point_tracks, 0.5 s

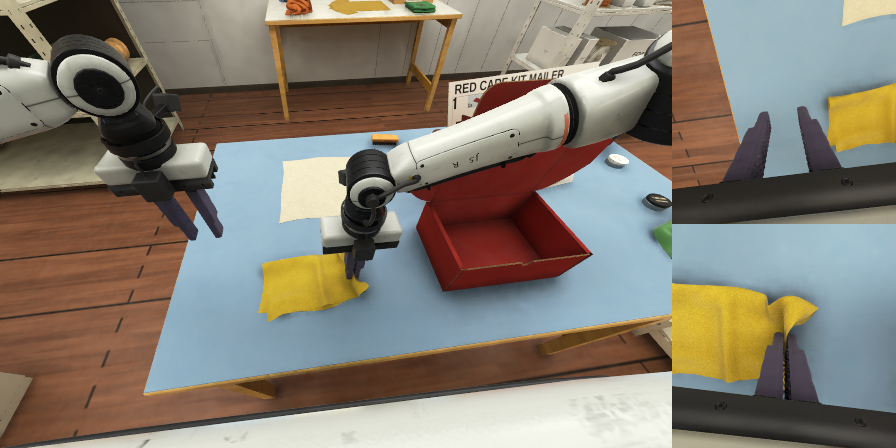R 35 102 524, -4 62 78, 99 -8 11, 3. L -242 12 451, 0 62 79, 99 -11 9, 35. Base. Head -6 52. Camera 488, 0 -62 -78
0: (357.3, 238.7, 0.430)
1: (345.8, 271.2, 0.523)
2: (356.6, 270.1, 0.526)
10: (169.0, 180.1, 0.356)
11: (218.9, 227.8, 0.453)
12: (188.1, 231.0, 0.448)
base: (0.000, 0.000, 0.000)
head: (-0.099, 0.902)

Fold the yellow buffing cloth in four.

0: (345.8, 214.8, 0.375)
1: (337.5, 255.9, 0.468)
2: (348.8, 254.7, 0.470)
10: (169.2, 180.1, 0.357)
11: (219.0, 227.8, 0.453)
12: (188.2, 231.0, 0.449)
